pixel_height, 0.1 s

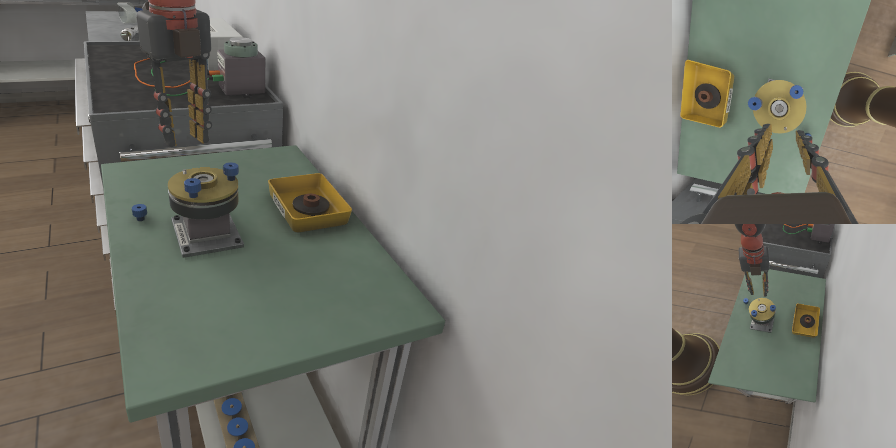R -219 321 752, 0 100 1, -76 1 -65, 38. Camera 507, 5 54 84, 100 -9 0

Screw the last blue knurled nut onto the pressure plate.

R156127184499447501500
